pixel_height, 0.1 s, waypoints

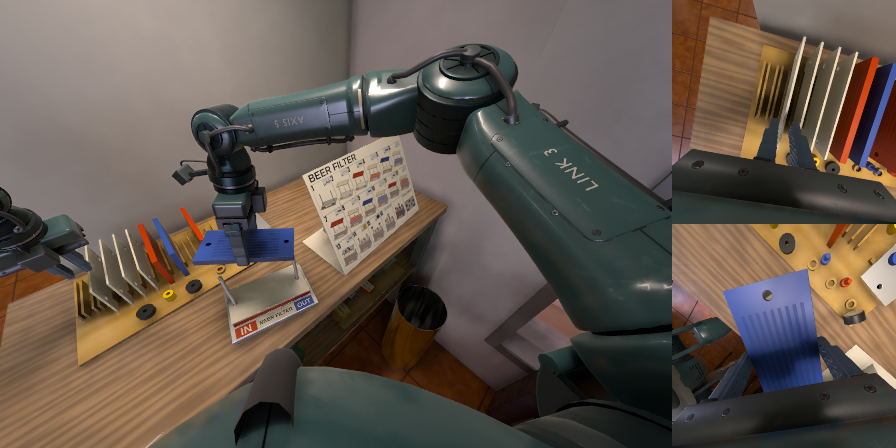R -173 321 303, -6 99 -11, -13 10 99, 87. L -527 372 277, -18 97 18, 73 1 69, 16. Base. Camera 503, 0 67 74, 100 0 0

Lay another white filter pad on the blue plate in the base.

R250245178506482498492 L075268131501500499500
